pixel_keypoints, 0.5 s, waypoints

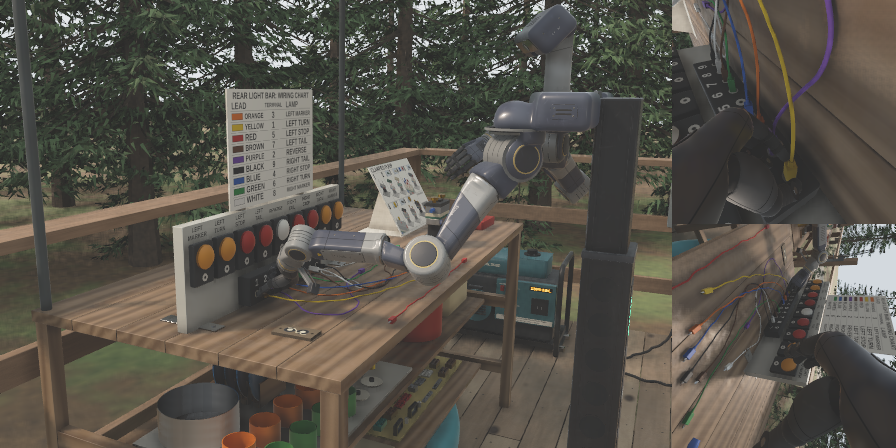R 407 -169 2153, -63 62 46, -46 18 -87, 96, tips 15 -12 123, 21 106 124, 4 106 125, -13 107 122, -28 104 102. L -184 178 1665, -78 54 33, -44 -8 -89, 12, tips 15 -28 124, 15 -66 126, 6 -44 74, -10 -40 65, -21 -39 59. Base. Camera 556, 0 -98 -20

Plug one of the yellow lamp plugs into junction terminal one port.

R646387500t500500500i500500500r500500500 L472556495432592490440592494t500500500i500499500m500500500r500500500l500500500
